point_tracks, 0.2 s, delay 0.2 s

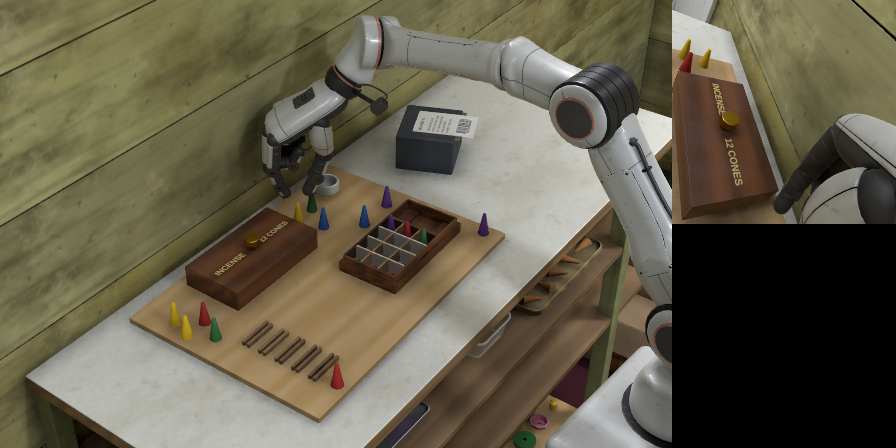R -68 -64 1942, -2 81 59, -98 9 -15, 6, tips 21 47 177, 22 87 178, 9 62 106, -14 57 94, -30 55 85. Camera 1182, -2 -81 -59
0: (295.8, 126.4, 1.871)
1: (303.4, 185.4, 1.944)
2: (288.3, 186.6, 1.940)
3: (0.021, 0.047, 0.177)
4: (0.022, 0.087, 0.178)
5: (0.009, 0.062, 0.106)
6: (-0.014, 0.057, 0.094)
7: (-0.030, 0.055, 0.085)

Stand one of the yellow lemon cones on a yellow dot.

0: (297.2, 136.7, 1.884)
1: (304.2, 195.1, 1.956)
2: (288.9, 196.3, 1.952)
4: (0.021, 0.087, 0.178)
7: (-0.030, 0.055, 0.084)
